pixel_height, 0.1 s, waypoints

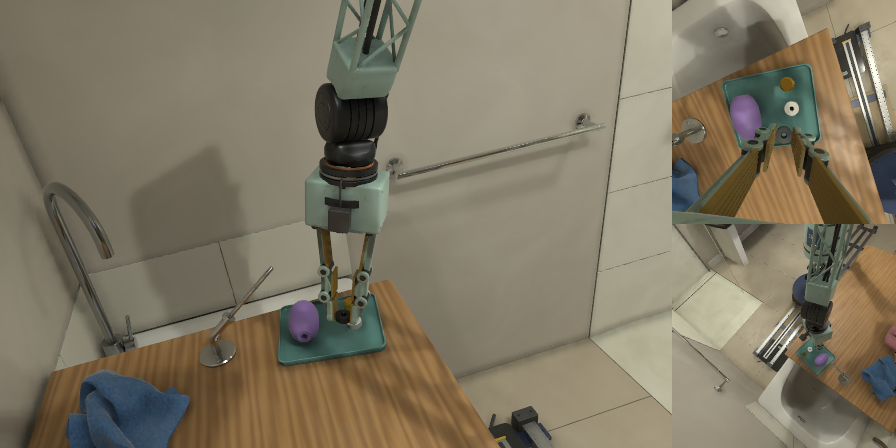R -64 562 724, -16 98 -7, 96 14 -25, 28. Base. Camera 638, -7 48 87, 99 14 0

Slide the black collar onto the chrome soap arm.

R331281117487512524472 B500500500
